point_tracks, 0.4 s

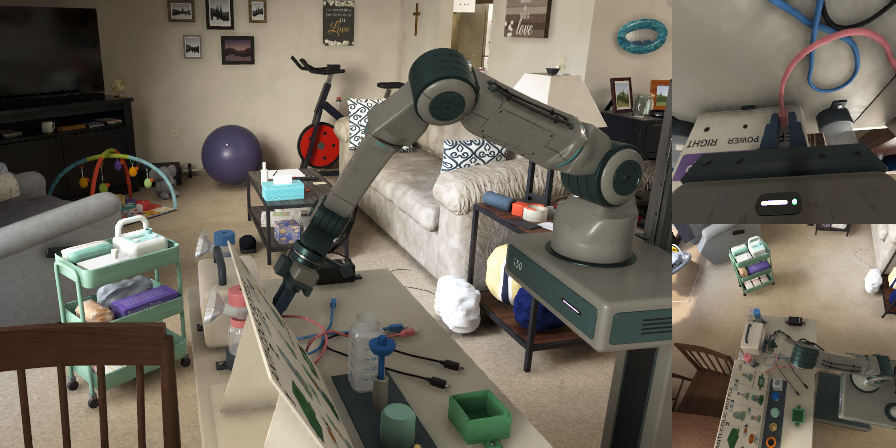R -123 177 1233, -50 86 14, 26 30 -92, 12. Base. Camera 599, 1 -95 -31
0: (303.1, 260.8, 1.217)
1: (272.2, 308.2, 1.248)
2: (274.9, 315.1, 1.218)
base: (0.000, 0.000, 0.000)

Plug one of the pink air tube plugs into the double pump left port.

0: (304.2, 260.3, 1.217)
1: (272.4, 305.5, 1.257)
2: (276.8, 316.7, 1.210)
